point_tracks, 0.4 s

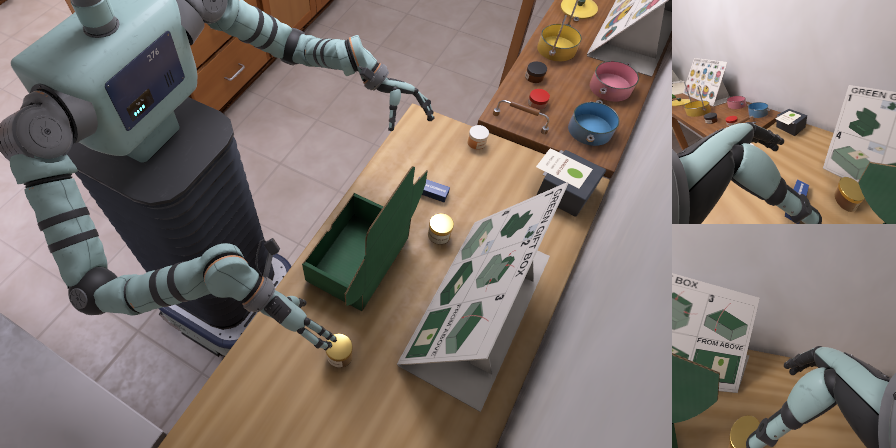R -37 181 991, 51 30 80, 55 60 -58, 81, tips 13 -10 103, 18 89 104, 3 90 105. L 174 -238 1235, 25 95 18, -94 28 -17, 81, tips 13 10 103, 18 -89 104, 3 -90 105. Base. Camera 1130, -4 -55 -84
0: (276.2, 309.1, 0.895)
1: (301.1, 301.7, 1.020)
2: (329.7, 339.8, 0.962)
3: (0.013, -0.010, 0.103)
4: (0.018, 0.089, 0.104)
5: (0.003, 0.090, 0.105)
10: (398.1, 68.9, 1.214)
11: (389.9, 126.0, 1.226)
12: (429.7, 115.3, 1.244)
13: (0.013, 0.010, 0.103)
14: (0.018, -0.089, 0.104)
15: (0.003, -0.090, 0.105)
base: (0.000, 0.000, 0.000)

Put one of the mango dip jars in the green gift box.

0: (279.2, 318.0, 0.926)
1: (302.9, 309.7, 1.052)
2: (330.7, 347.1, 0.993)
10: (397.2, 81.9, 1.246)
11: (389.3, 137.5, 1.259)
12: (428.1, 126.9, 1.276)
15: (0.003, -0.089, 0.105)
